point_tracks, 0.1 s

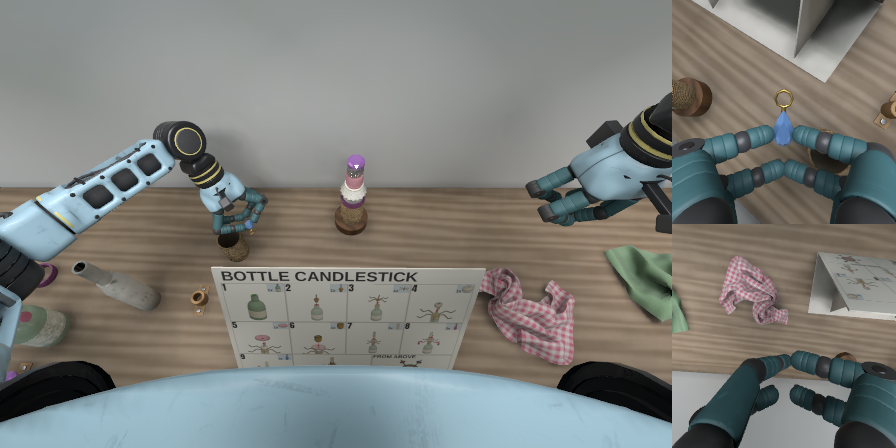R 319 -12 409, 0 49 87, -100 8 -5, 0, tips 1 1 132, 19 13 106, -19 13 106, -19 -13 105. L -194 1 646, 35 66 66, -81 57 -14, 14, tips 18 14 109, 19 -16 109, -19 -6 108, -19 6 108. Base. Head 0 60. Camera 680, 0 -50 -87
0: (636.2, 155.7, 0.304)
1: (565.9, 213.9, 0.409)
2: (552.4, 214.9, 0.408)
3: (0.001, 0.001, 0.132)
4: (0.019, 0.013, 0.106)
5: (-0.019, 0.013, 0.106)
6: (-0.019, -0.013, 0.105)
10: (215.2, 183.4, 0.566)
11: (242.2, 227.9, 0.644)
12: (255.1, 219.2, 0.648)
13: (0.018, 0.014, 0.109)
14: (0.019, -0.016, 0.109)
15: (-0.019, -0.006, 0.108)
16: (-0.019, 0.006, 0.108)
base: (0.000, 0.000, 0.000)
head: (0.001, 1.050)

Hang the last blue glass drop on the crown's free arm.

0: (636.2, 155.8, 0.304)
1: (565.9, 213.9, 0.409)
2: (552.4, 215.0, 0.408)
3: (0.001, 0.000, 0.133)
10: (191.3, 182.9, 0.547)
11: (232.5, 226.1, 0.616)
12: (239.1, 219.3, 0.621)
13: (0.018, 0.011, 0.107)
14: (0.019, -0.011, 0.106)
15: (-0.019, -0.004, 0.107)
16: (-0.019, 0.004, 0.107)
head: (0.001, 1.049)
